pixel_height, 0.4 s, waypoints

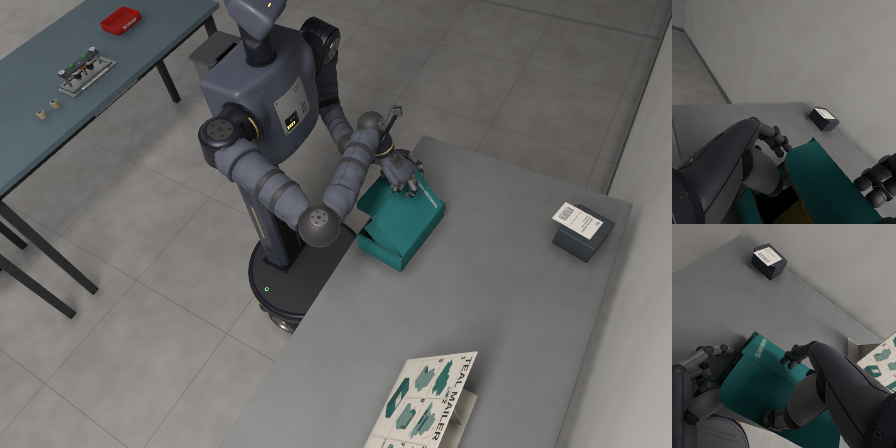R 73 1069 873, -13 98 16, 78 20 -60, 75, tips 15 2 124, 24 92 125, 6 92 125, -10 40 66, -21 39 60. L 129 1134 939, 52 42 -74, -82 0 -58, 24, tips 15 -27 124, 24 -66 125, 6 -66 125, -10 -40 66, -22 -39 59. Base. Camera 1255, -8 82 57, 100 10 0

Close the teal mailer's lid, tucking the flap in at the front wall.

R396182186500500500499t500501500i500500500m500500500r500500500l500500500 L412164133514519507511t500505500i500494500m500495500r500499500l500500500 B500500500
